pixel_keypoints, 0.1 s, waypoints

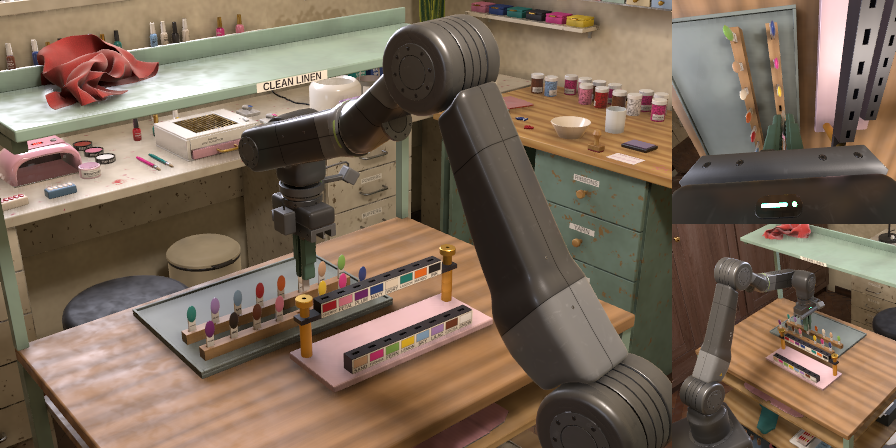R -49 74 1366, 3 92 40, 59 31 -75, 5. Base. Camera 706, -3 -92 -39

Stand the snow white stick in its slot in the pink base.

R500424482497528481505534484 B500501500
